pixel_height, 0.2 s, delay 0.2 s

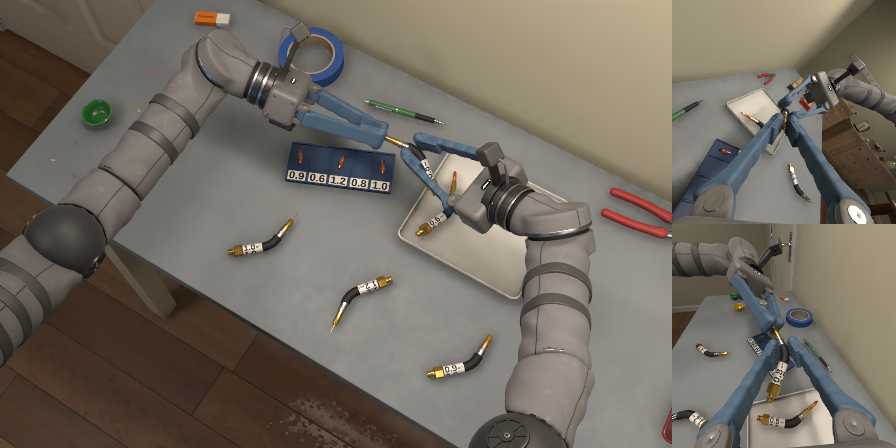R 86 1025 562, -66 35 67, 65 -18 74, 13. L 28 1021 588, 91 24 -33, -14 -57 -81, 4. Camera 1177, -3 92 40, 100 3 0

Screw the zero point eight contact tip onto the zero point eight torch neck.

R416150152500500500487 L376133156608528461496
